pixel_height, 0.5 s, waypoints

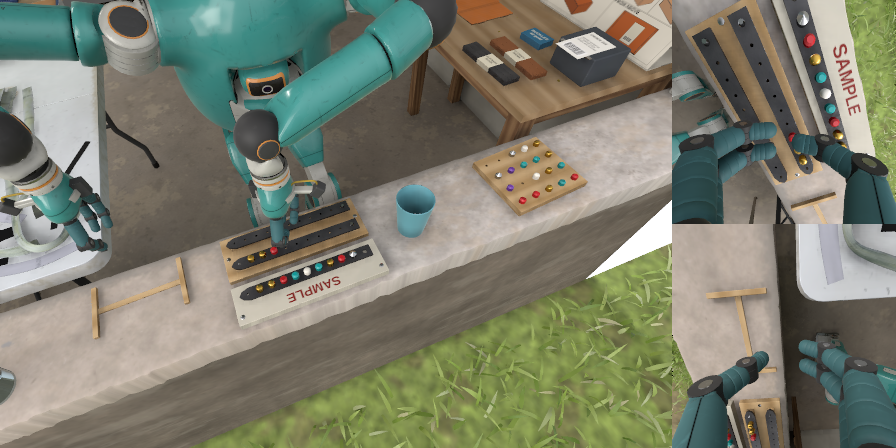R -462 556 380, 1 100 1, -35 -1 94, 33, tips 0 -25 145, 12 24 146, -12 24 147. L -124 594 405, 1 100 0, -8 0 -100, 14, tips 0 16 130, 12 -15 131, -12 -15 131. Base. Camera 679, -4 82 57, 100 5 0

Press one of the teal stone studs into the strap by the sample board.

R099233122500500500501t500499500i500499500m500500500 L376186121501510501501t500500500i500500500m500500500
